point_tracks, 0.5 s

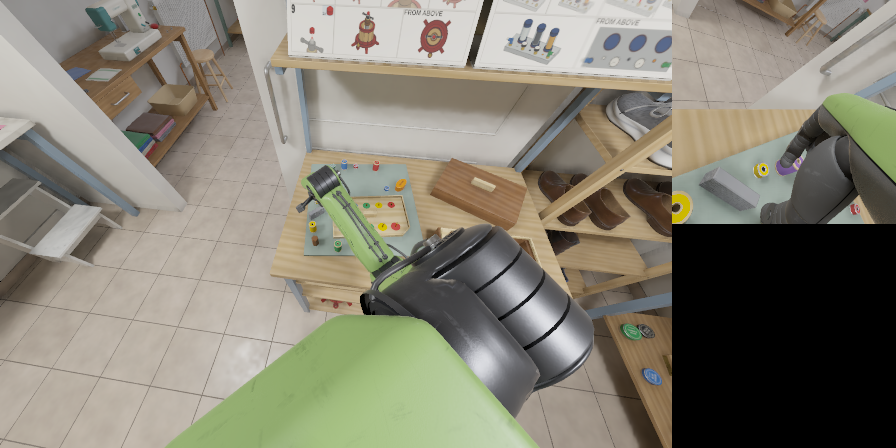R -64 -86 767, 19 41 89, -55 -71 44, 23, tips 15 20 124, 15 73 126, 6 43 74, -10 40 66. Base. Camera 1573, 0 -53 -85
0: (305.8, 177.1, 0.660)
1: (319.7, 202.0, 0.757)
2: (313.2, 193.6, 0.776)
3: (0.015, 0.020, 0.124)
4: (0.015, 0.073, 0.126)
5: (0.006, 0.043, 0.074)
6: (-0.010, 0.040, 0.066)
base: (0.000, 0.000, 0.000)

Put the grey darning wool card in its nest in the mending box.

0: (304.6, 187.5, 0.691)
1: (317.4, 209.3, 0.791)
2: (311.7, 202.5, 0.807)
3: (0.015, 0.025, 0.124)
4: (0.015, 0.067, 0.125)
5: (0.006, 0.044, 0.074)
6: (-0.010, 0.040, 0.065)
